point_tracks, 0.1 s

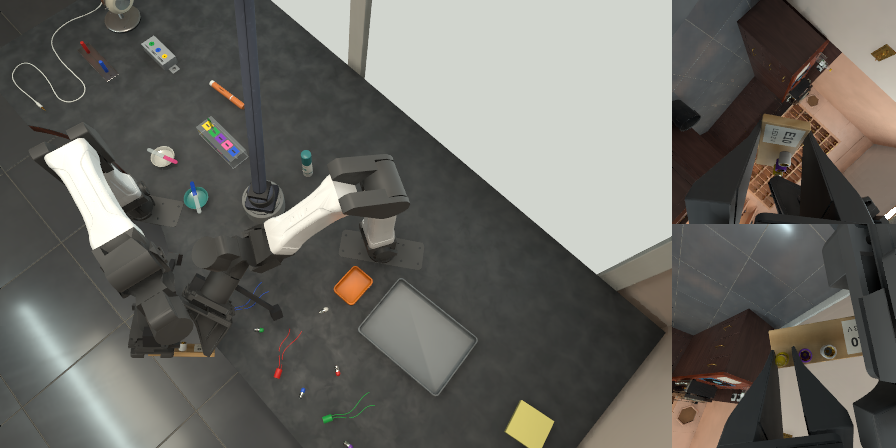R -331 206 898, -22 77 60, 96 7 26, 17. L -246 237 934, -52 85 0, 25 15 -96, 43. Camera 1896, 0 -36 -93
0: (157.9, 288.8, 0.826)
1: (147.7, 332.8, 0.893)
2: (168.5, 333.0, 0.902)
10: (240.3, 292.3, 0.934)
11: (208.3, 351.6, 0.904)
12: (208.5, 338.8, 0.964)

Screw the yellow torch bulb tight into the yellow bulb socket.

0: (155.0, 288.1, 0.823)
1: (147.6, 332.3, 0.891)
2: (163.3, 332.6, 0.898)
10: (240.1, 292.3, 0.933)
11: (208.1, 351.1, 0.905)
12: (208.1, 339.3, 0.961)
